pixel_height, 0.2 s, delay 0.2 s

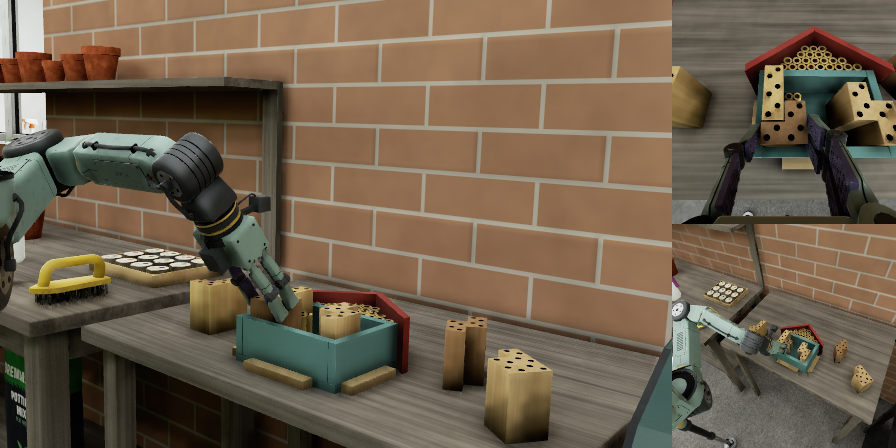R -95 262 1033, 38 81 44, 76 0 -65, 56. Base. Camera 360, 0 14 99, 100 -3 0

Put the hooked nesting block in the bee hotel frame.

R266296101500500500508 B500500500
